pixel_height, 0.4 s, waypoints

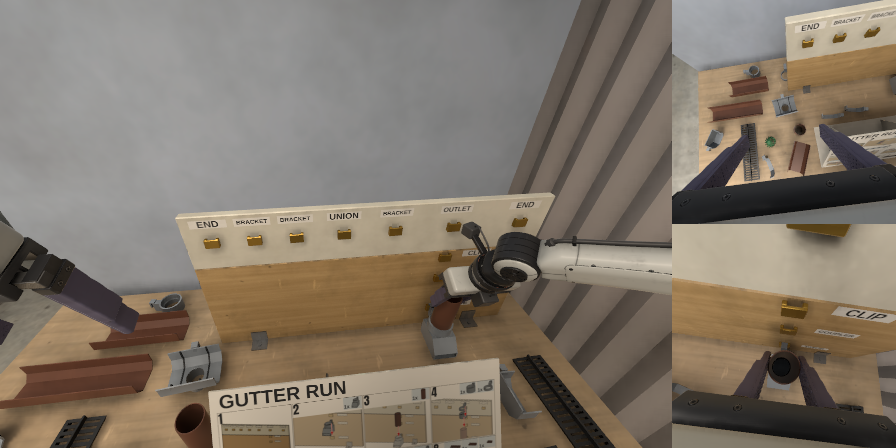R 262 498 442, -6 89 46, 99 1 12, 49. L -312 265 196, -3 94 34, 99 0 11, 128. Base. Camera 656, 0 54 84, 100 0 0

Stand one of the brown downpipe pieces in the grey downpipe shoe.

R444300147496500500494 L060325391 B500500500
